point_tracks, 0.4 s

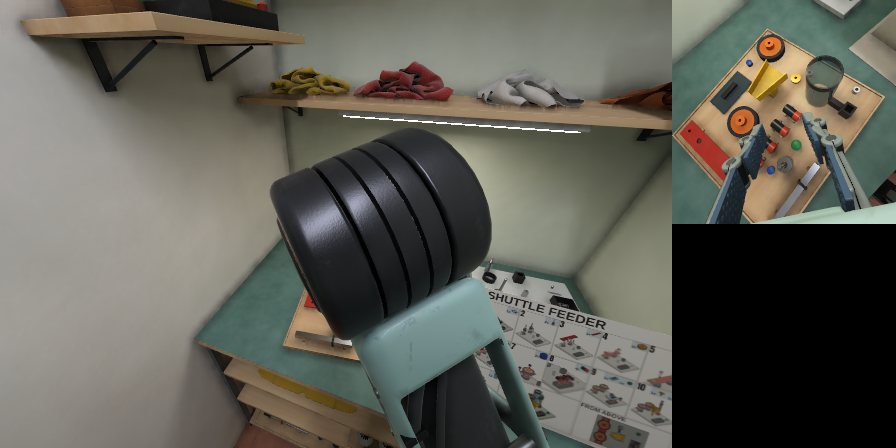R 73 161 703, 40 51 76, 65 43 -62, 52. Base. Camera 756, 0 -83 -56
0: (345.4, 263.4, 0.611)
1: (352.0, 272.5, 0.725)
2: (370.2, 286.9, 0.680)
base: (0.000, 0.000, 0.000)

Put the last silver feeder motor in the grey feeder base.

0: (320.0, 278.9, 0.626)
1: (330.6, 285.5, 0.740)
2: (346.9, 300.6, 0.695)
